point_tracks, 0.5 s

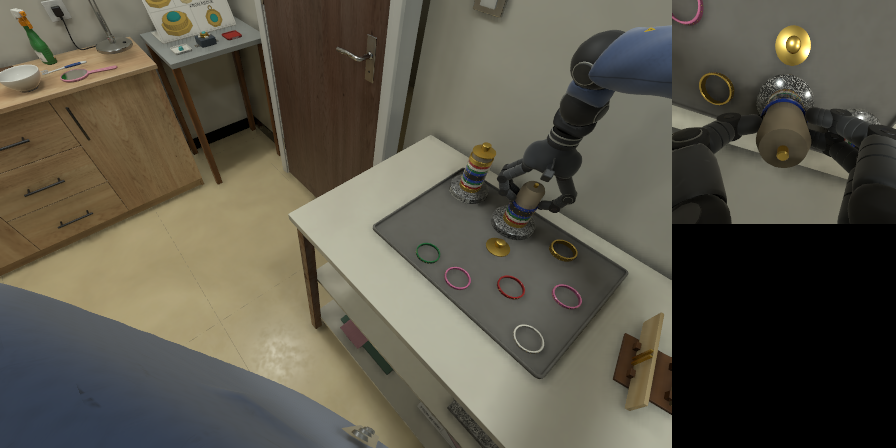R 485 -58 829, 3 65 76, -82 -42 39, 49, tips 0 -37 161, 15 34 161, -15 34 161. Camera 704, -1 -64 -77
0: (547.8, 162.8, 0.737)
1: (540.1, 205.5, 0.815)
2: (511.6, 194.7, 0.842)
3: (0.000, -0.037, 0.161)
4: (0.015, 0.034, 0.161)
5: (-0.015, 0.034, 0.161)

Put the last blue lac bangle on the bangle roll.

0: (547.5, 163.1, 0.738)
1: (542.4, 206.6, 0.814)
2: (509.1, 194.0, 0.845)
3: (0.000, -0.043, 0.169)
4: (0.015, 0.040, 0.169)
5: (-0.015, 0.040, 0.169)
